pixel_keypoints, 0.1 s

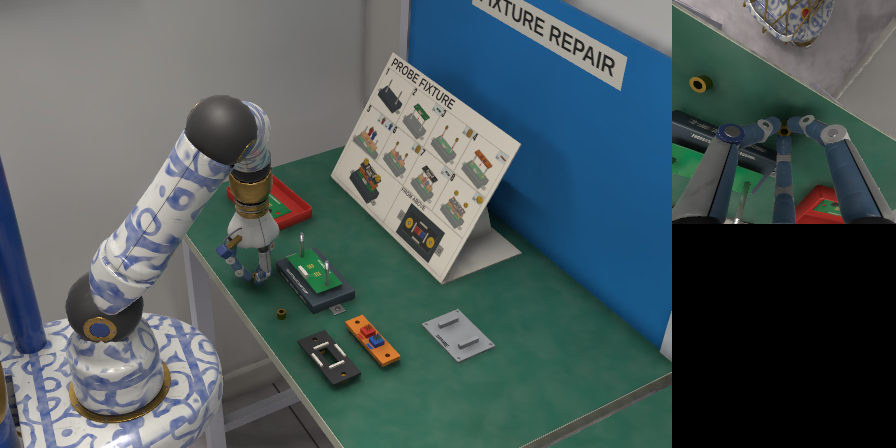R -149 94 1730, -1 80 60, -50 -52 69, 10, tips 0 -13 146, 11 6 146, -12 7 146. Base. Camera 1131, 0 -80 -60

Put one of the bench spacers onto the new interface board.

R417479490421561493417552489t500507496i490495494m509495495 B500500500
